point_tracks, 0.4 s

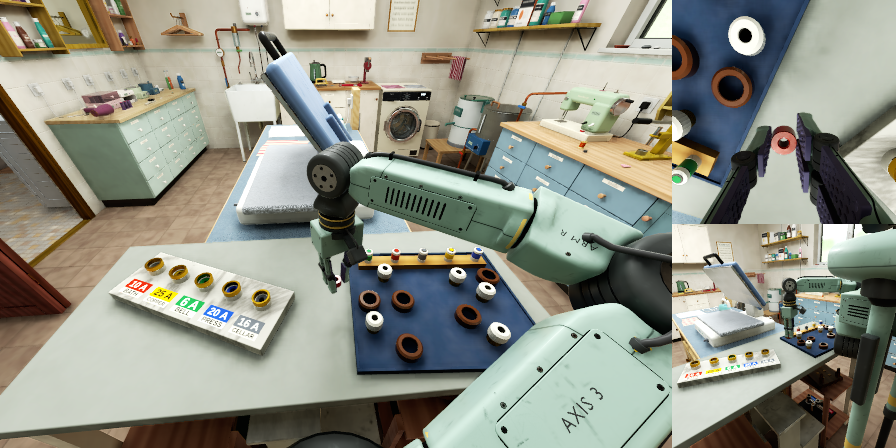R 3 113 519, 1 80 60, -89 28 -36, 23. Base. Camera 503, 0 -80 -60
0: (335.8, 232.5, 0.447)
1: (345.0, 272.6, 0.526)
2: (327.1, 279.9, 0.511)
base: (0.000, 0.000, 0.000)

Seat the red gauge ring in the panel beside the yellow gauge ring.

0: (280.7, 226.7, 0.461)
1: (296.2, 267.0, 0.540)
2: (280.0, 272.8, 0.527)
